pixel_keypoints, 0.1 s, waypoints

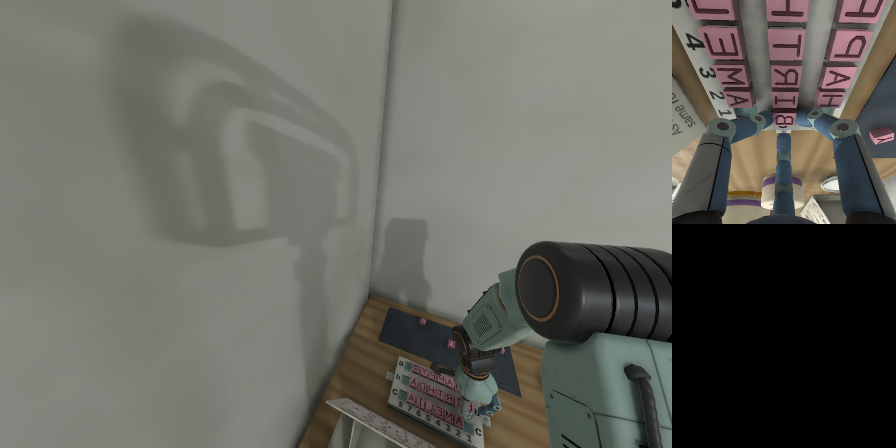R 370 492 602, 20 91 36, 81 -36 47, 25, tips 0 -22 147, 19 12 147, -16 9 146. Base. Camera 742, 0 -90 -44

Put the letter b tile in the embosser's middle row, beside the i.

R636727501630782498641760504t500499500i501501501m499500500 B499500500
